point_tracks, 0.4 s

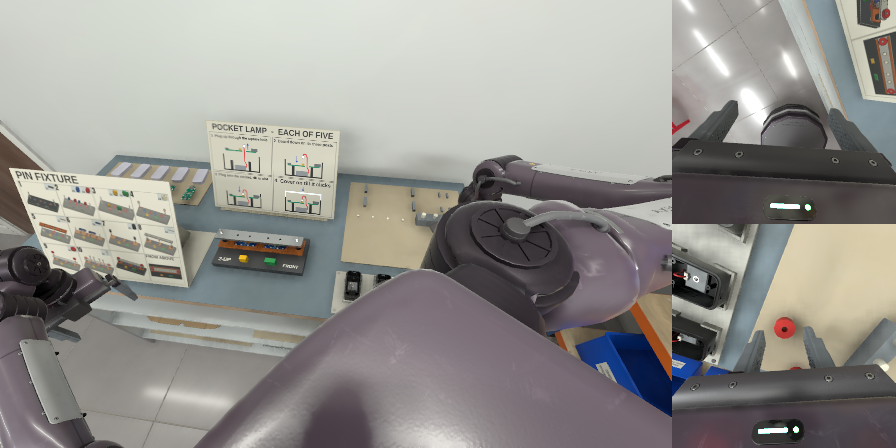R 318 80 733, 0 62 78, -39 -72 57, 46. L -517 202 572, 0 62 79, 65 -60 47, 110. Base. Head -49 52. Camera 681, 0 -62 -79
0: (462.9, 225.3, 0.639)
1: (454.0, 260.4, 0.714)
2: (439.2, 242.2, 0.752)
10: (56.9, 291.8, 0.478)
11: (132.6, 292.7, 0.602)
12: (69.6, 337.4, 0.541)
base: (0.000, 0.000, 0.000)
head: (-0.864, 0.903)

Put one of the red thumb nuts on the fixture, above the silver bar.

0: (462.0, 227.8, 0.646)
1: (453.3, 262.1, 0.722)
2: (438.7, 243.9, 0.759)
10: (56.9, 291.8, 0.478)
11: (132.5, 292.6, 0.603)
12: (69.7, 337.4, 0.542)
